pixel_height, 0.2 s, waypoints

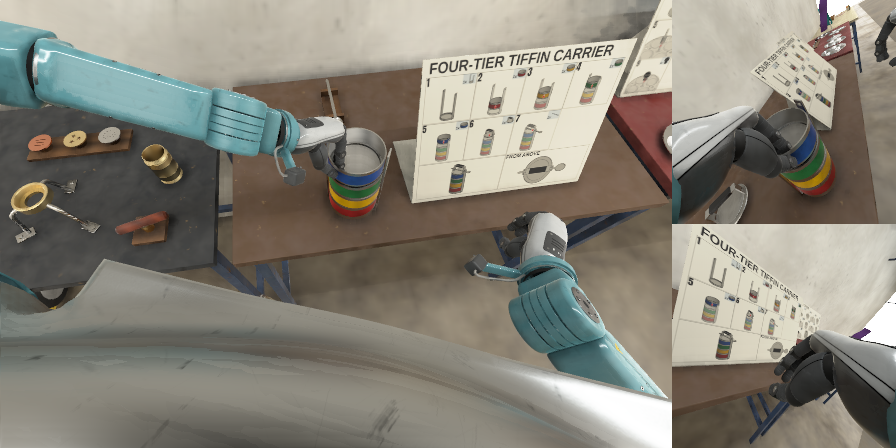R 313 487 215, 6 91 41, 63 -35 69, 13, tips 15 33 124, 21 61 125, 5 60 125. L 1 450 334, 24 97 -5, -64 12 -76, 0, tips 15 -38 124, 21 -49 125, 4 -53 124. Base. Camera 619, 0 90 44, 100 0 0

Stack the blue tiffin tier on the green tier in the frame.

R510234132500500500499t500500500i499500500m500499500 L336169165501500499500t503485494i500503499m501505497 B500500500
